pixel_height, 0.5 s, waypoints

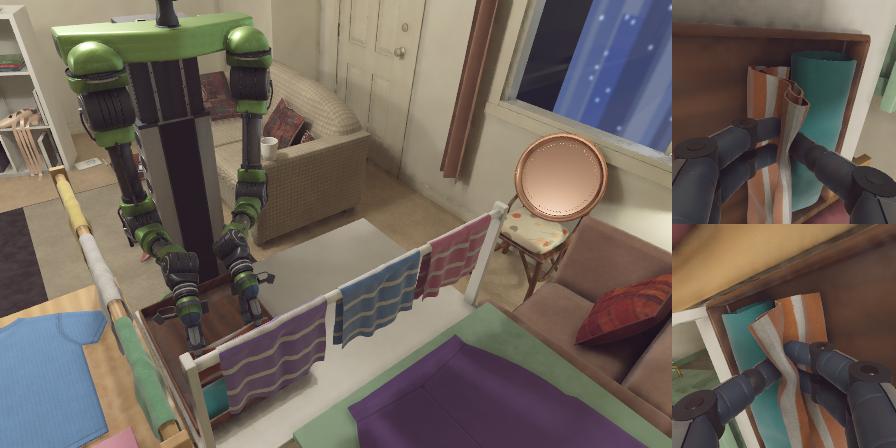R -302 916 660, 21 84 -50, -33 55 77, 0, tips 0 -8 144, 12 8 145, -12 8 145. L -174 915 756, 23 84 -49, 48 -54 -70, 1, tips 0 9 144, 12 -9 145, -12 -9 145. Base. Camera 1004, 3 59 80, 100 -5 0

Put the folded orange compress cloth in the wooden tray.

R195352058499499499500t500516492i500487494m500488494 L250324059499500498499t500483491i500513494m500514494 B500501500
